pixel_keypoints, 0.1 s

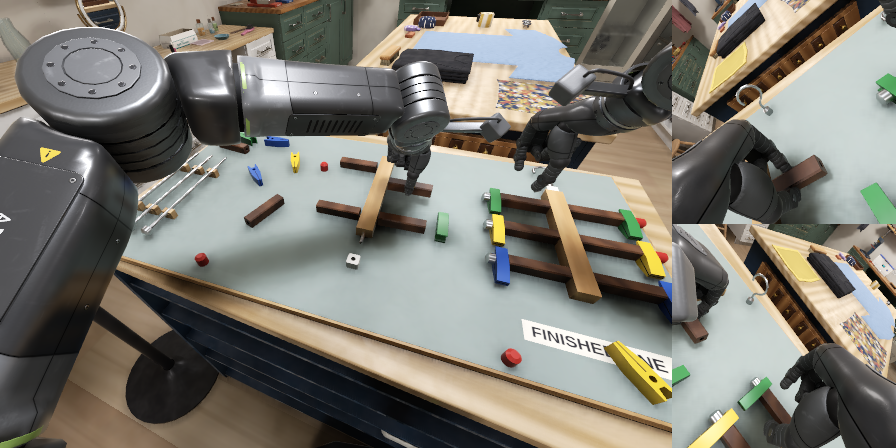R 316 -83 449, 3 70 72, -4 -72 70, 24, tips 15 20 124, 15 74 125, 6 43 75, -10 40 66, -21 39 60. L 146 -80 542, 2 69 72, -29 69 -66, 7, tips 15 -29 124, 17 -59 126, 6 -45 62, -10 -43 56, -22 -42 50. Base. Camera 390, -2 -70 -72

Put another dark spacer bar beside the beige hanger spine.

R734311499697433503685412496t500500500i500500500m500500500r500499500l500500500 L583362518571450520571441510t503483495i502518493m500500500r500501500l501500500 B500500500
